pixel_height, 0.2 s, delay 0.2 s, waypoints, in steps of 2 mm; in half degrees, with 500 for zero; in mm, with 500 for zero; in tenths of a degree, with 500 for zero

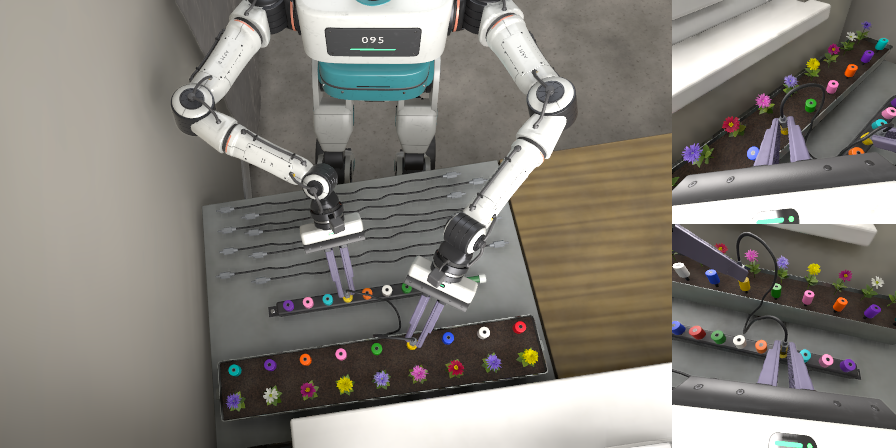R -57 1208 280, 16 70 -69, -97 0 -23, 14. L 88 1169 167, -33 70 -63, -89 -1 46, 14. Base. Camera 2081, -6 94 34, 100 6 0

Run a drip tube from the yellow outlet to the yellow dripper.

R343292418507500502486 L415339434508500495486 B500500500
